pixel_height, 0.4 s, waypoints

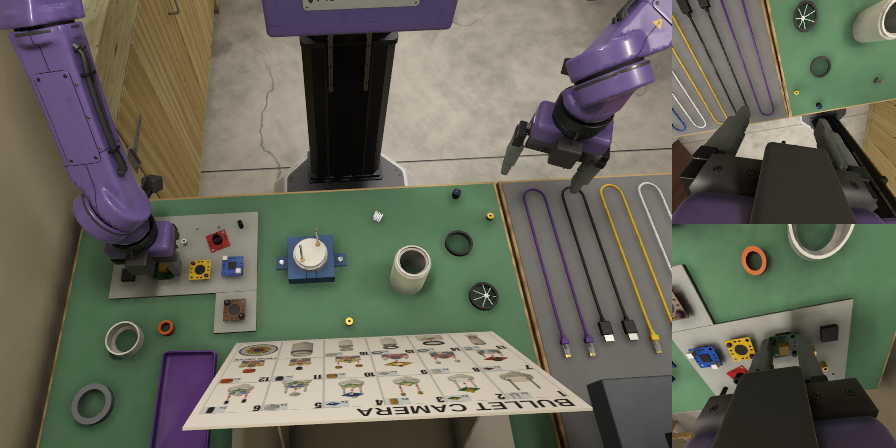R -297 771 320, 0 100 0, -100 0 -6, 35. L 314 622 413, 0 100 0, -94 0 33, 94. Base. Camera 796, 0 89 46, 100 0 0

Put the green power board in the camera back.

R163261049500500500497 B500500500
